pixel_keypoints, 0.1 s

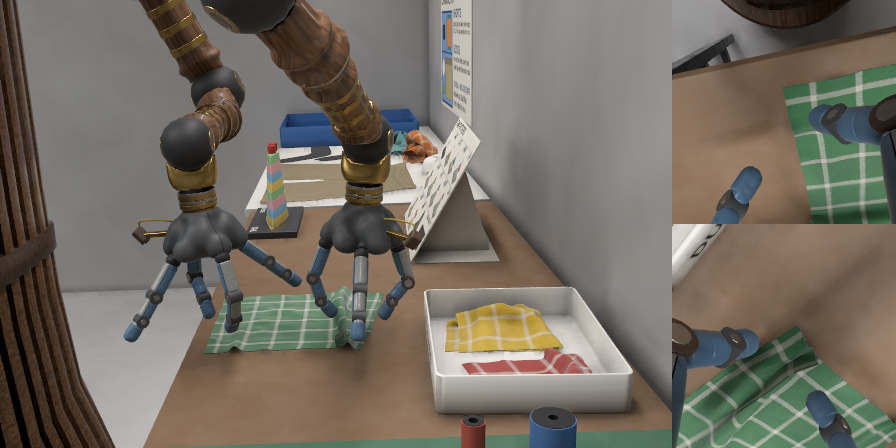R 36 138 1261, -4 96 26, -100 -5 2, 64, tips 0 -42 178, 146 0 157, 0 42 179, -146 0 157. L -190 148 1243, 13 96 25, -54 -14 83, 65, tips 0 42 179, 144 0 160, 0 -42 179, -146 0 158. Base. Camera 522, -4 -97 -26

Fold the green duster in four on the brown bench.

R525513499545619499497615499t500500500i500500500m500500500r500500500 L370522498373618499394637499i503500497m500500500r500500501 B500500500
